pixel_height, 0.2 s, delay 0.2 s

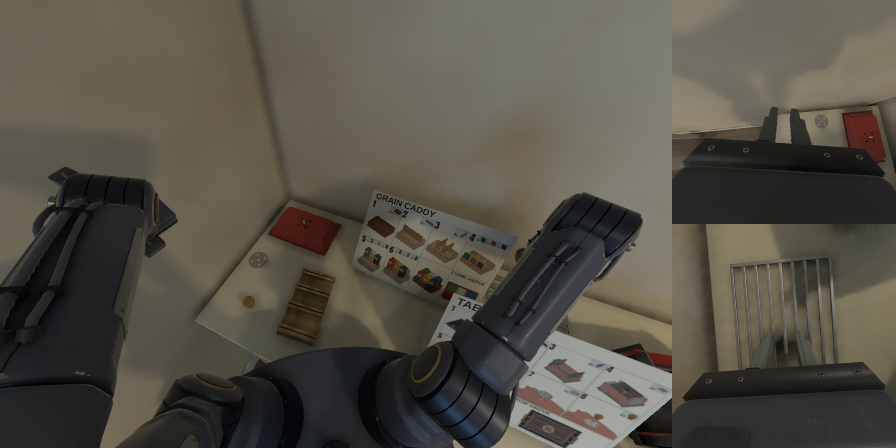R 635 768 299, 40 90 -18, -40 0 -92, 31. L -368 372 262, -52 79 34, 55 0 83, 17. Base. Camera 790, 0 77 63, 100 0 0

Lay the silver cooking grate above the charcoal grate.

R527300020500500500469 L142240418500500500500 B500500500
